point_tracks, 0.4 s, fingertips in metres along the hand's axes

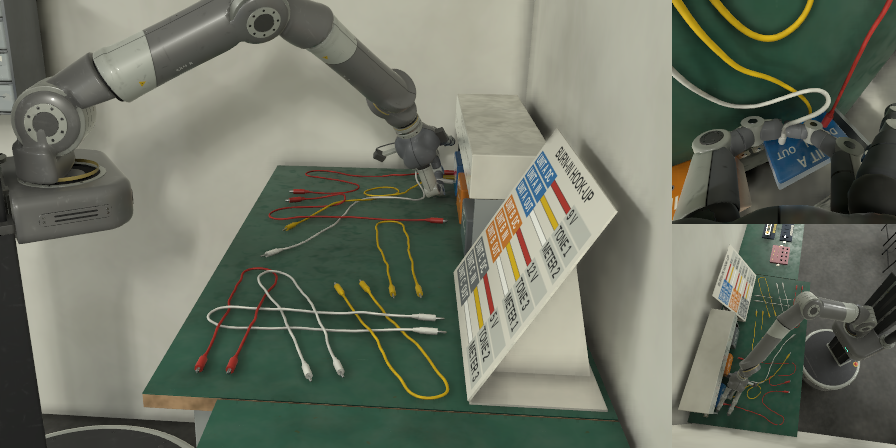R 238 -89 1785, 45 64 62, 9 -72 69, 0, tips 0 -12 156, 30 126 156, 0 8 157, -30 126 156. Base. Camera 560, 0 -94 -35
0: (419.2, 146.9, 1.711)
1: (439.5, 187.0, 1.778)
2: (439.5, 181.0, 1.791)
3 thumb: (0.000, -0.012, 0.156)
4 index: (0.030, 0.126, 0.156)
5 middle: (0.000, 0.008, 0.157)
6 ring: (-0.030, 0.126, 0.156)
base: (0.000, 0.000, 0.000)

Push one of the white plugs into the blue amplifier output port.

0: (422.1, 146.3, 1.706)
1: (442.6, 186.5, 1.773)
2: (442.6, 180.5, 1.786)
3 thumb: (0.000, -0.003, 0.151)
5 middle: (0.000, -0.008, 0.148)
6 ring: (-0.030, 0.127, 0.155)
